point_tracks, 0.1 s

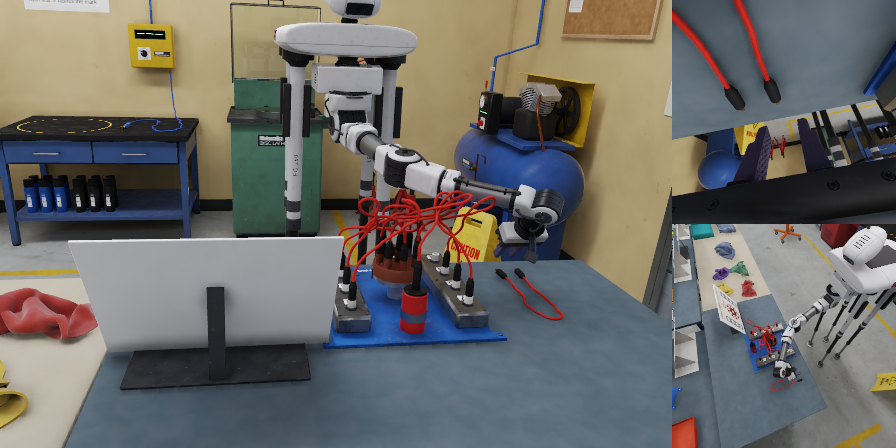R 444 74 1419, -16 51 85, -98 2 -20, 32. Base. Camera 605, 4 -94 -33
0: (525.0, 228.4, 1.318)
1: (513.1, 250.9, 1.424)
2: (495.0, 251.5, 1.414)
base: (0.000, 0.000, 0.000)

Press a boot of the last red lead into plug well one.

0: (526.0, 240.8, 1.324)
1: (513.1, 259.9, 1.434)
2: (495.2, 260.8, 1.423)
